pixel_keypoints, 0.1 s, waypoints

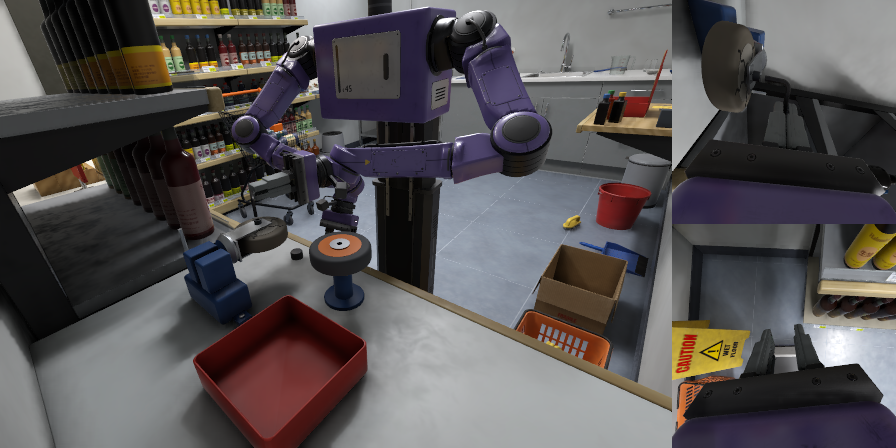R -11 87 925, -21 98 4, -87 -20 45, 30. L -146 -63 618, -80 33 -51, -8 -89 -46, 6. Base. Camera 1252, -8 -89 -45

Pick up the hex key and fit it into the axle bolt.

R504483501503548500488542500 L476428506422444507424459503 B500500499
